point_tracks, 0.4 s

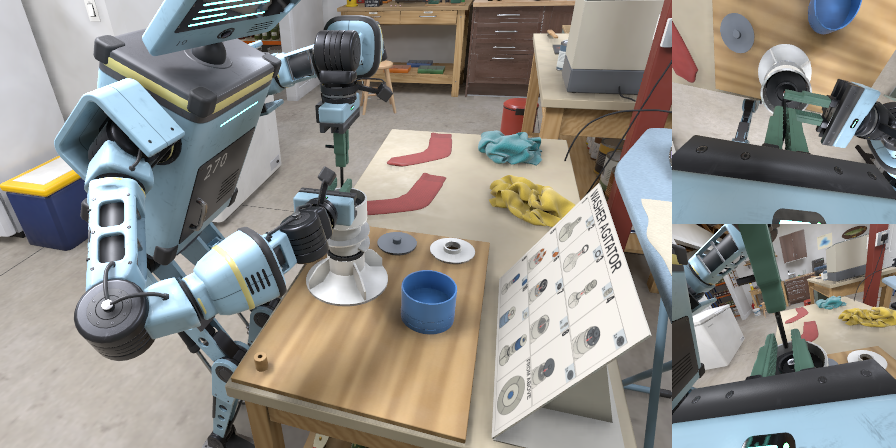R 10 -81 960, 30 -50 81, 95 12 -28, 21. L 12 -130 941, 4 86 51, -31 49 -81, 6. Camera 1443, -5 -86 -51
0: (320.6, 211.4, 0.862)
1: (330.3, 182.6, 0.966)
2: (349.3, 184.6, 0.954)
10: (338.8, 99.0, 0.880)
11: (339.2, 160.8, 0.930)
12: (343.0, 156.0, 0.951)

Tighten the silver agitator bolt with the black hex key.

0: (317.7, 215.6, 0.849)
1: (326.8, 185.8, 0.953)
2: (348.2, 188.2, 0.940)
10: (338.7, 99.0, 0.880)
11: (339.5, 160.2, 0.933)
12: (342.5, 156.4, 0.949)
